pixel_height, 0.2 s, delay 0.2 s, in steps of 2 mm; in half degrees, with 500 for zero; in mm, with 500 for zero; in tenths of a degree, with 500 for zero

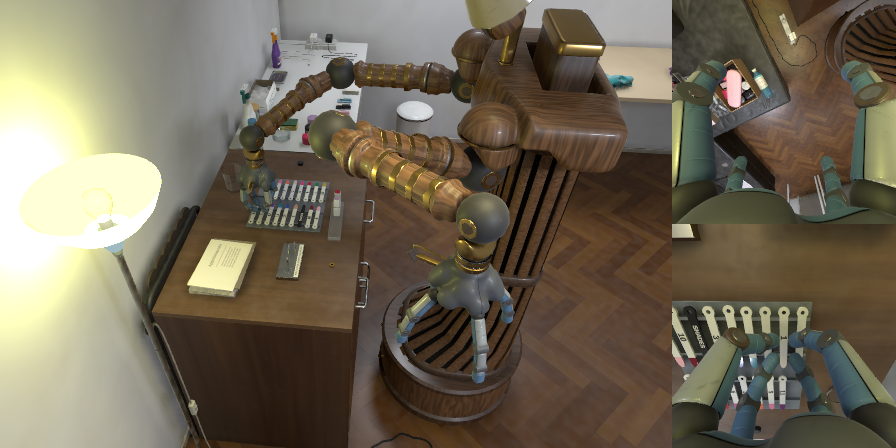R -275 1159 1397, 0 100 0, -63 0 78, 26, tips 0 -23 178, 23 0 179, 0 23 179, -23 0 179. L 234 807 600, 1 100 0, -21 0 98, 195, tips 0 110 179, 110 0 179, 0 -110 179, -110 0 179. Base. Camera 2062, 0 67 74, 100 0 0

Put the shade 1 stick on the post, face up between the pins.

R260209440501502499501t500500500i501500500m500500500r500500500 L454325627500500500500 B500500500
